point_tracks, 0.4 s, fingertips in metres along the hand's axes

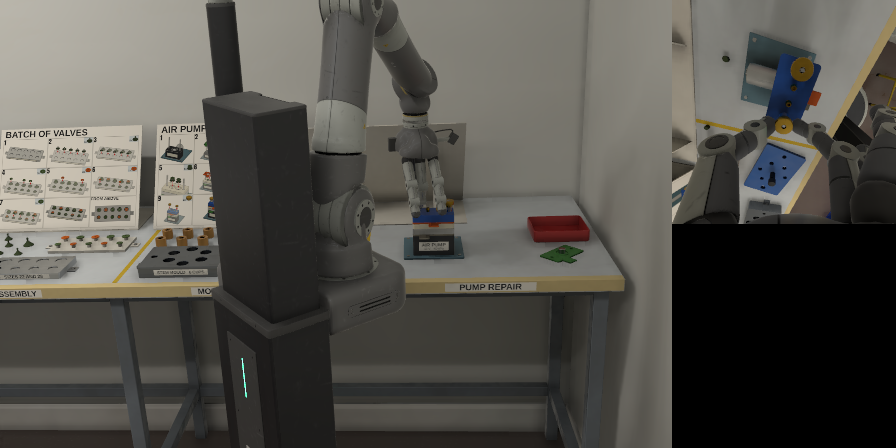R 192 -61 1870, 5 94 33, 14 32 -94, 19, tips 0 -23 175, 30 114 165, 0 20 177, -30 115 165. Base. Camera 1521, -5 -94 -33
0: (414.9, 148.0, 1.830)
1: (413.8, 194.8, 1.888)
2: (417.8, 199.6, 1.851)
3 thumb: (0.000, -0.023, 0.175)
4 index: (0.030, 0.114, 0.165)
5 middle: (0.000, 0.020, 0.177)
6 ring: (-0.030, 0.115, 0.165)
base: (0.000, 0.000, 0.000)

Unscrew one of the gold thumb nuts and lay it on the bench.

0: (414.7, 147.6, 1.830)
1: (411.4, 196.1, 1.876)
2: (420.2, 197.5, 1.862)
3 thumb: (0.000, 0.001, 0.165)
4 index: (0.030, 0.101, 0.172)
5 middle: (0.000, -0.014, 0.160)
6 ring: (-0.030, 0.102, 0.174)
